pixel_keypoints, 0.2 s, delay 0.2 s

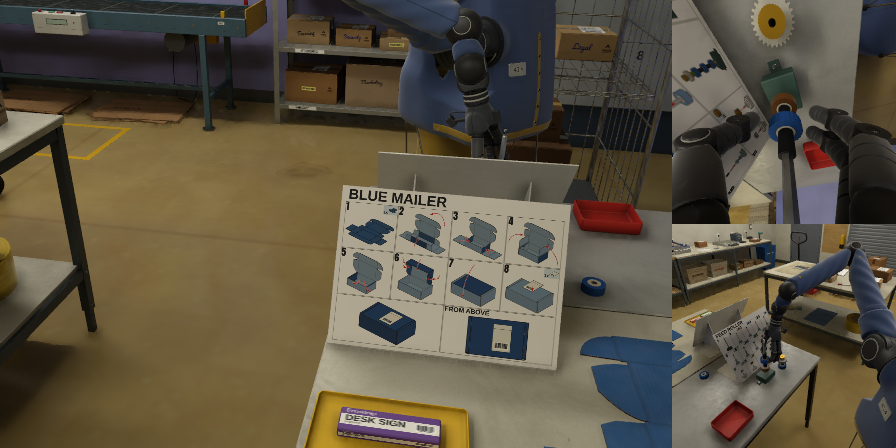R 389 -134 1618, 26 90 35, 50 -44 74, 63, tips 0 -43 177, 15 42 178, -15 42 178. Base. Camera 1529, 2 -88 -47

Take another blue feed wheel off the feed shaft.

R650354495654432493665411497t500500500i500500500m500500500 B500500500
